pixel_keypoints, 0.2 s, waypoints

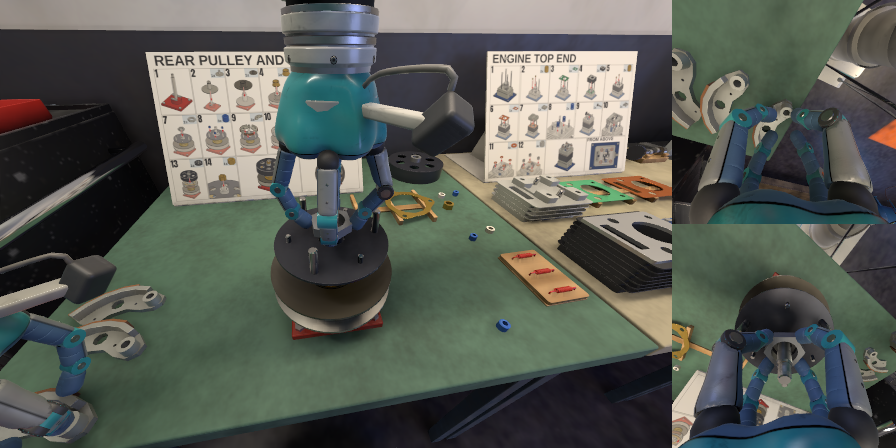R -4 -6 230, 0 79 61, -100 -3 3, 36, tips 0 -24 123, 25 0 123, 0 26 123, -25 0 123. L -236 149 176, 1 80 60, 98 12 -17, 26, tips 0 19 123, 20 0 123, 0 -20 123, -19 0 123. Base. Head -9 38. Camera 271, 0 -79 -62

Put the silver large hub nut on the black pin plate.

R493292517514494513475493511t500507497i489500496m500489496r511500496 L081669501224794498177768503t500500500i500500500m500500500r500500500 B500500500
